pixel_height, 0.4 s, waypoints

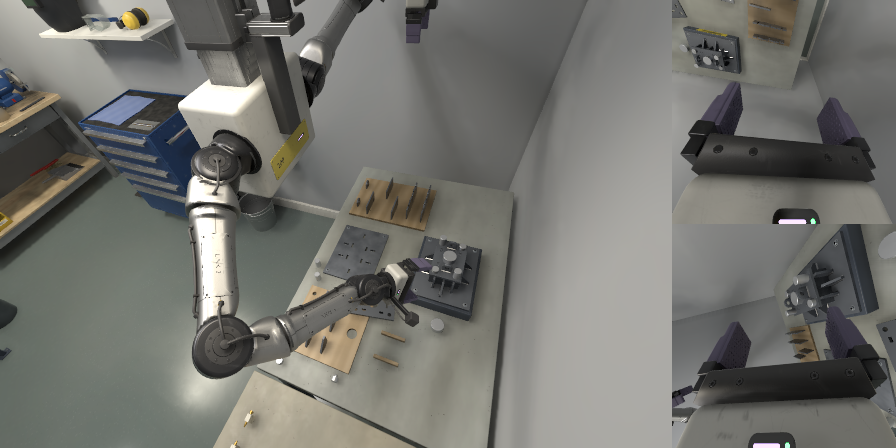R 118 740 403, 80 48 36, -35 86 -36, 94. L 192 354 1000, 0 100 0, 39 0 92, 94. Base. Camera 1022, -10 76 64, 99 13 0

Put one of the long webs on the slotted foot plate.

R363315172514556567500 L417030667500500500500 B500500500
